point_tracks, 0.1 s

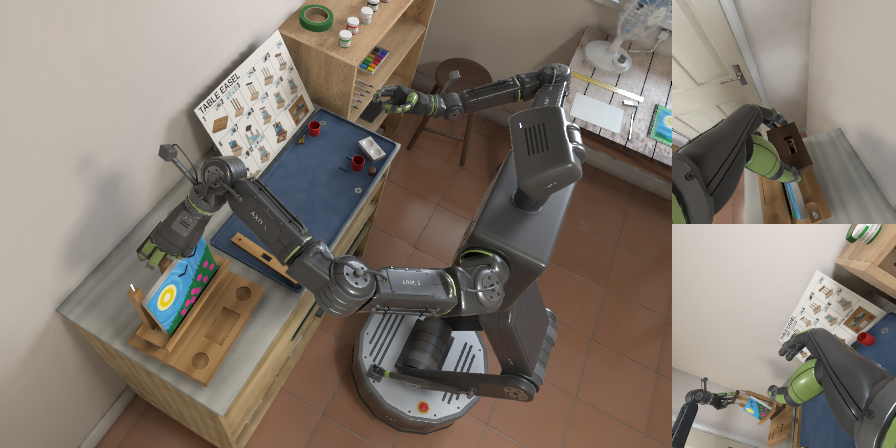R 143 -334 1402, -65 43 -63, -73 -58 35, 51, tips 15 14 124, 23 79 125, 6 79 125, -10 40 66, -21 39 60. L -351 35 1013, -49 28 83, 42 -75 50, 76, tips 13 -2 126, 24 -92 126, 2 -93 126, -10 -40 66, -22 -39 59. Base. Camera 1276, 10 -53 -84
0: (410.2, 91.1, 1.478)
1: (396.3, 109.1, 1.390)
2: (376.7, 96.4, 1.415)
3: (0.015, 0.014, 0.124)
4: (0.023, 0.079, 0.125)
5: (0.006, 0.079, 0.125)
6: (-0.010, 0.040, 0.066)
7: (-0.021, 0.039, 0.060)
10: (173.2, 224.1, 0.913)
11: (173.8, 222.5, 1.037)
12: (145.3, 259.4, 0.989)
13: (0.013, -0.002, 0.126)
14: (0.024, -0.092, 0.126)
15: (0.002, -0.093, 0.126)
16: (-0.010, -0.040, 0.066)
17: (-0.022, -0.039, 0.059)
base: (0.000, 0.000, 0.000)

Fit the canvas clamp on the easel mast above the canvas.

0: (410.1, 91.0, 1.478)
1: (396.1, 109.0, 1.390)
2: (376.6, 96.4, 1.415)
3: (0.016, 0.014, 0.124)
10: (174.0, 226.4, 0.921)
11: (172.4, 227.4, 1.041)
12: (148.6, 258.2, 1.001)
13: (0.013, -0.015, 0.127)
14: (0.024, -0.086, 0.127)
15: (0.002, -0.086, 0.126)
17: (-0.021, -0.039, 0.059)
